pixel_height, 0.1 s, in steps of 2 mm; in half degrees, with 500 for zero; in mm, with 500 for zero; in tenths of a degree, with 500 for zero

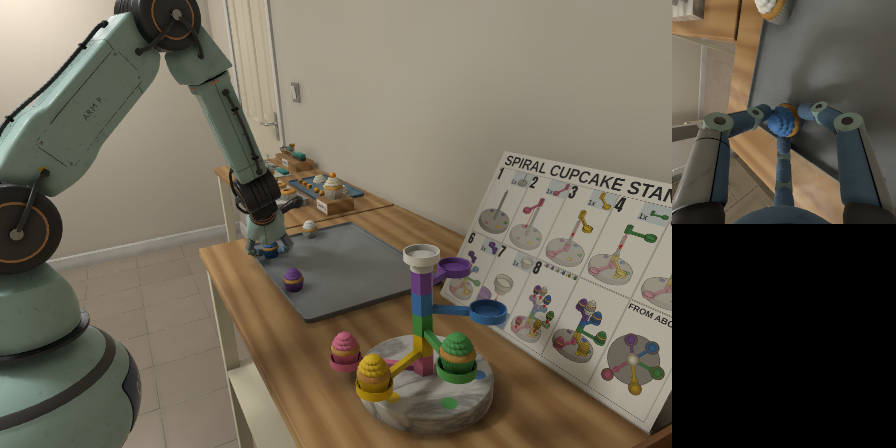R -193 427 1092, -7 74 67, 8 67 -73, 38, tips 0 -25 147, 23 13 147, -25 14 147. Base. Camera 1344, -3 33 94, 100 8 0

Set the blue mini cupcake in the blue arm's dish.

R270244459500500500484t500504499i495497498m506497498 B500500500
